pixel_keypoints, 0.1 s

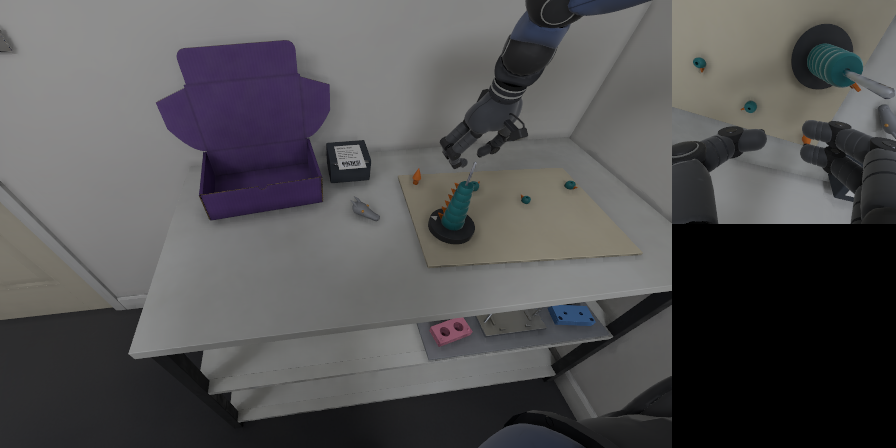R 320 -160 744, 0 49 87, -95 27 -15, 38, tips 0 -31 159, 15 29 160, -15 30 161. Base. Camera 595, 0 -69 -73

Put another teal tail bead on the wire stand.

R654348552646403537626404551t500500500i500500500m500500500 B500500500
